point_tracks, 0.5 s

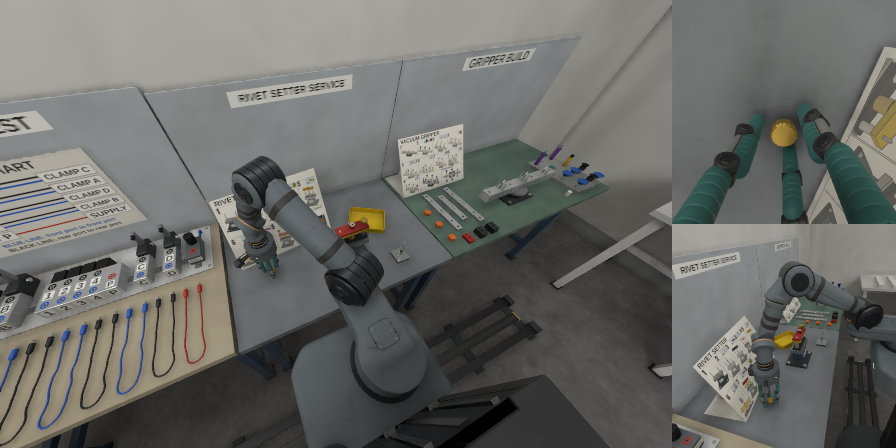R -261 186 905, 0 65 76, -100 -3 2, 43. Camera 823, 0 -66 -75
0: (263.2, 252.8, 0.814)
1: (278.1, 269.4, 0.904)
2: (262.7, 268.9, 0.905)

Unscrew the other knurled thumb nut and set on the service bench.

0: (259.7, 243.4, 0.771)
1: (275.6, 262.2, 0.860)
2: (259.6, 260.9, 0.864)
